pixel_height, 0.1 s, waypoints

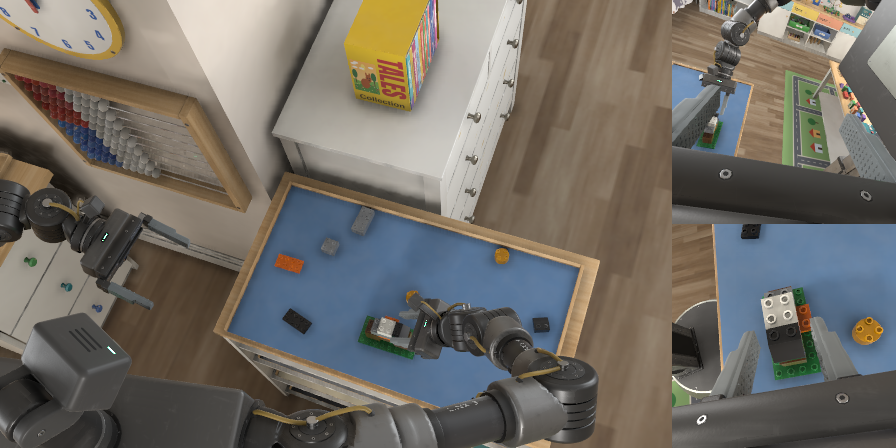R -86 1501 437, -65 72 24, 35 0 94, 48. L -446 1088 429, 87 28 -41, -40 -11 -91, 110. Camera 1615, -13 90 41, 99 15 0

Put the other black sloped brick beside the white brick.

R406326122500499500504 L163271527500500500500
